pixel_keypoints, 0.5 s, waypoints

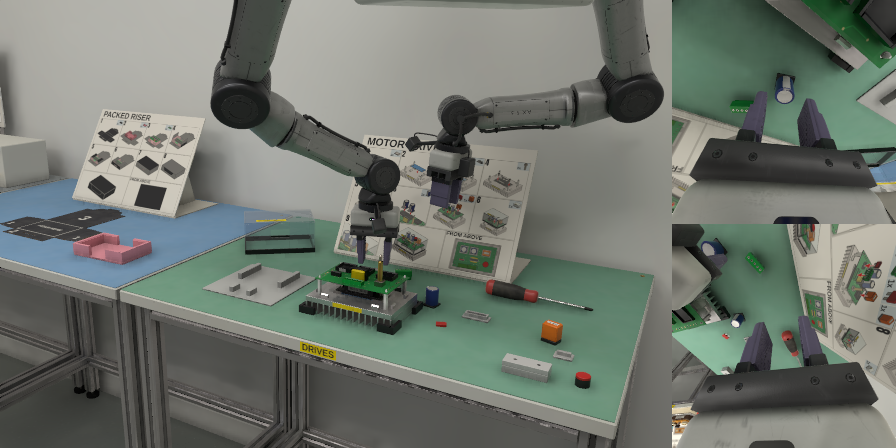R 224 -53 1346, -9 94 33, 57 -22 79, 35. L 79 67 1344, -1 96 28, -98 -6 17, 40. Base. Camera 1349, 1 -96 -28

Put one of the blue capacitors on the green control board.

R615376500601464500613457500 L539483503523564503551568502
